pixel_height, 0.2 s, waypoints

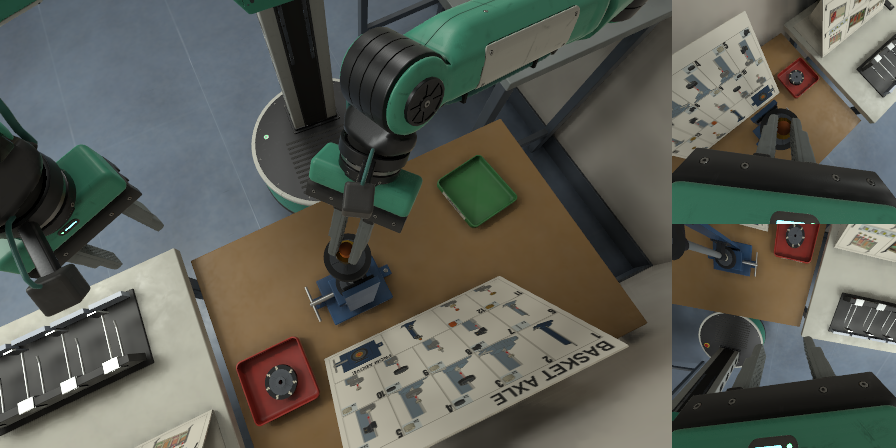R -257 375 103, -1 100 1, -69 0 -72, 50. L -17 436 103, -23 83 -51, -91 0 42, 17. Base. Camera 812, -6 95 30, 100 7 0

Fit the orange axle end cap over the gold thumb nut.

R129240436 L345248373501500500492 B500500500
